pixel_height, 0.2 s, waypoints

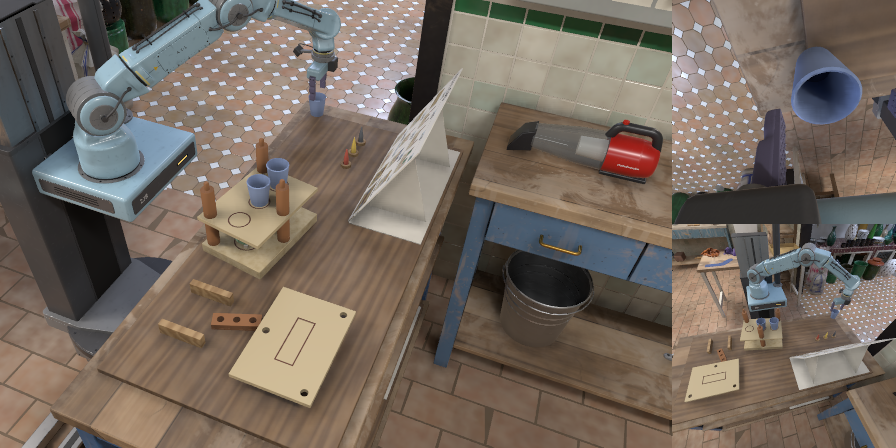R -5 948 1656, 0 100 0, -36 0 -93, 71. Base. Camera 1049, 3 68 73, 100 -4 0

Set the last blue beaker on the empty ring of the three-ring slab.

R320090081500500499489 B500500500
